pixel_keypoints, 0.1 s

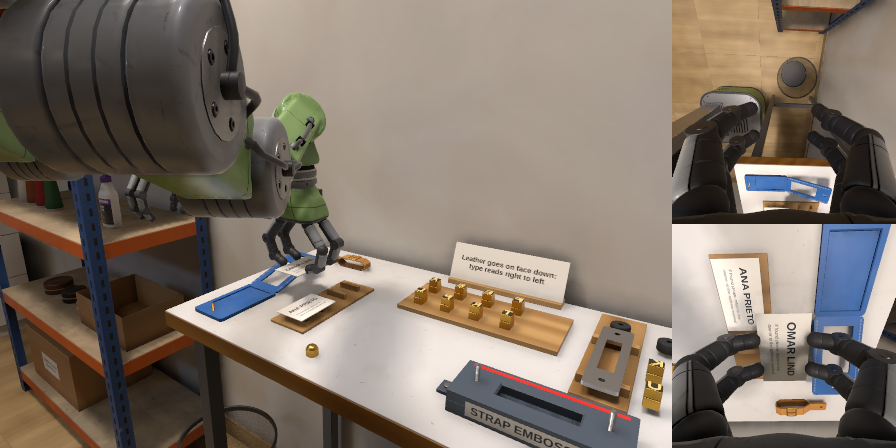R -58 78 773, 2 96 27, -80 -15 59, 45, tips 18 -31 131, 18 31 130, -18 31 130, -18 -30 130. L -374 -29 938, 1 96 27, 60 -22 77, 59, tips 18 38 147, 18 -37 147, -18 -37 147, -18 38 147. Base. Camera 336, -1 -96 -27

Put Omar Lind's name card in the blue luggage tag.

R430469496444572501424563490t500504499i500495498m500495498r500505498 L320395500344473503309485498t500501500i500500500m500500500r500500500 B500500500
